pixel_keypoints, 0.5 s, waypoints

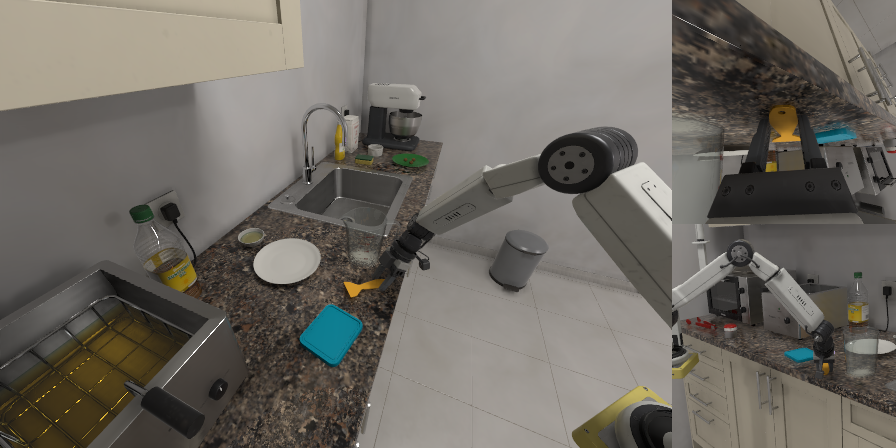R 121 158 711, -51 80 33, 35 53 -77, 32. Camera 554, 0 -82 -58

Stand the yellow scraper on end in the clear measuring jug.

R577542538540575497547591506
